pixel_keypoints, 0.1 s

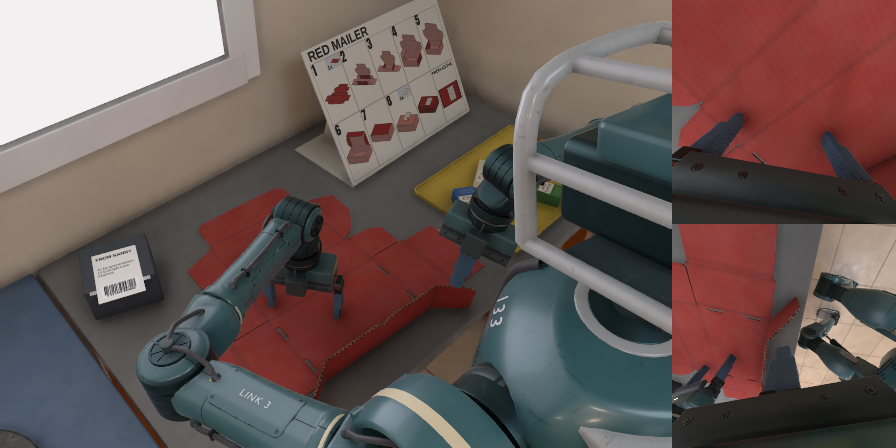R 197 87 954, -23 77 59, 87 44 -23, 0. L -56 142 1038, 1 71 70, 98 14 -16, 108. Base. Camera 836, -1 -72 -69

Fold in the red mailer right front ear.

R658494500625578500636584501 L466564513505642511433621512
